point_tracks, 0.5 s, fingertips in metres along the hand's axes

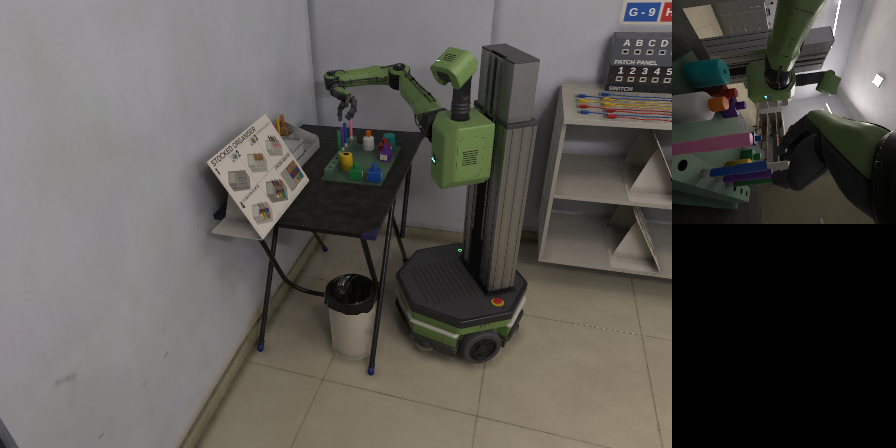R 34 -432 2118, -20 93 -32, 77 -6 -64, 24, tips 15 27 125, 24 66 125, 6 66 126, -10 40 66. Base. Camera 1628, -6 -85 -53
0: (349.0, 91.1, 2.156)
1: (339.2, 117.1, 2.132)
2: (347.6, 115.1, 2.104)
3 thumb: (0.015, 0.027, 0.125)
4 index: (0.024, 0.066, 0.125)
5 middle: (0.006, 0.066, 0.126)
6 ring: (-0.010, 0.040, 0.066)
base: (0.000, 0.000, 0.000)

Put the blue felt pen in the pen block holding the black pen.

0: (348.0, 100.6, 2.180)
1: (339.0, 126.8, 2.154)
2: (348.5, 124.5, 2.125)
3 thumb: (0.015, 0.025, 0.125)
4 index: (0.024, 0.068, 0.125)
5 middle: (0.006, 0.069, 0.126)
